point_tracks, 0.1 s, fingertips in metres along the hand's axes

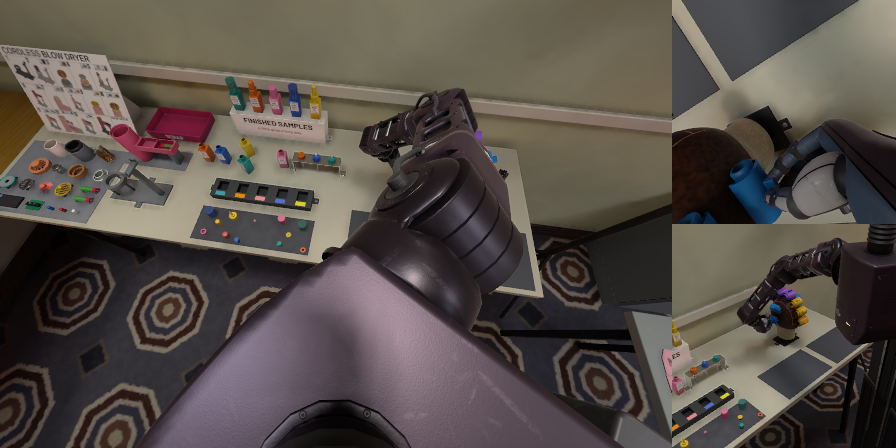R 265 -191 779, 98 -9 17, -11 46 88, 2, tips 12 32 105, 19 47 105, 5 46 105, -9 36 47, -18 35 43. Base. Head -51 66. Camera 1552, 0 -40 -91
0: (381.9, 165.8, 0.759)
1: (418.6, 161.6, 0.770)
2: (415.8, 166.2, 0.789)
3 thumb: (0.012, 0.032, 0.105)
4 index: (0.019, 0.047, 0.105)
5 middle: (0.005, 0.046, 0.105)
6 ring: (-0.009, 0.036, 0.047)
7 little: (-0.018, 0.035, 0.043)
base: (0.000, 0.000, 0.000)
head: (-0.891, 1.152)

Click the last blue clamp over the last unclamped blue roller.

0: (382.2, 166.2, 0.759)
1: (419.4, 161.2, 0.766)
2: (415.8, 167.2, 0.792)
3 thumb: (0.012, 0.028, 0.105)
4 index: (0.019, 0.052, 0.105)
5 middle: (0.005, 0.050, 0.105)
7 little: (-0.018, 0.034, 0.043)
head: (-0.888, 1.150)
